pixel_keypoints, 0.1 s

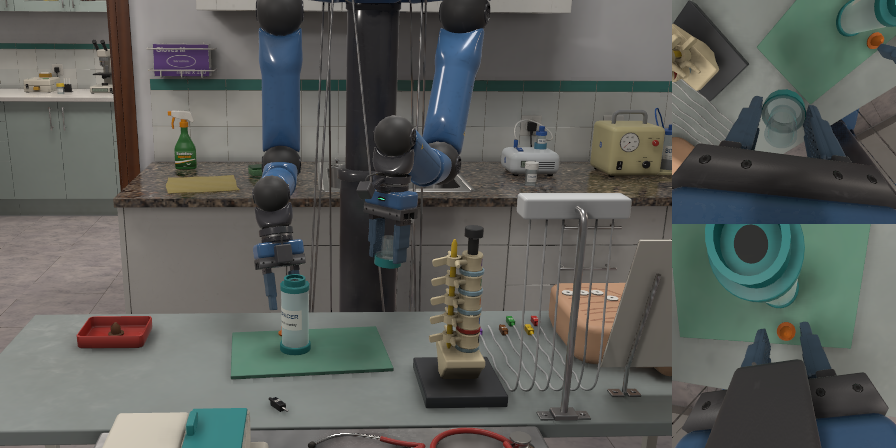R -103 158 1461, 13 99 -9, -94 9 -33, 39. L 99 56 1381, -4 98 21, -67 -18 72, 51. Base. Camera 634, 1 -96 -28

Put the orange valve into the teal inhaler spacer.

R442539503461625502436629504 L554450500539537497562547503 B500500500
